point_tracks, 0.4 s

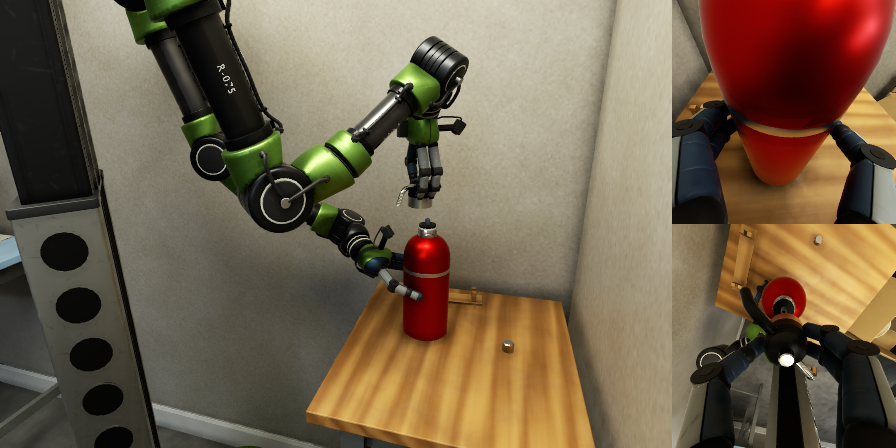R 165 -72 876, 4 94 33, 20 31 -93, 37, tips 0 -27 145, 12 28 147, -12 28 146. L 185 128 949, 86 43 -29, -44 32 -84, 89, tips 0 52 145, 12 -54 147, -12 -54 147. Base. Camera 1333, -4 -94 -33
0: (420.2, 124.5, 0.837)
1: (413.8, 183.2, 0.903)
2: (424.7, 190.1, 0.849)
3: (0.000, -0.027, 0.145)
4: (0.012, 0.028, 0.147)
5: (-0.012, 0.028, 0.146)
10: (372.1, 257.9, 0.984)
11: (414.4, 294.7, 0.904)
12: (428.3, 272.8, 0.995)
13: (0.000, 0.052, 0.145)
14: (0.012, -0.054, 0.147)
15: (-0.012, -0.054, 0.147)
base: (0.000, 0.000, 0.000)

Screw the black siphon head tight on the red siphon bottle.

0: (426.1, 130.6, 0.842)
1: (419.9, 189.4, 0.901)
2: (428.2, 194.7, 0.861)
3: (0.000, -0.009, 0.139)
4: (0.012, 0.012, 0.143)
5: (-0.012, 0.013, 0.143)
10: (372.0, 257.8, 0.984)
11: (415.3, 292.9, 0.910)
12: (427.3, 274.1, 0.989)
13: (0.000, 0.034, 0.145)
14: (0.012, -0.038, 0.147)
15: (-0.012, -0.038, 0.147)
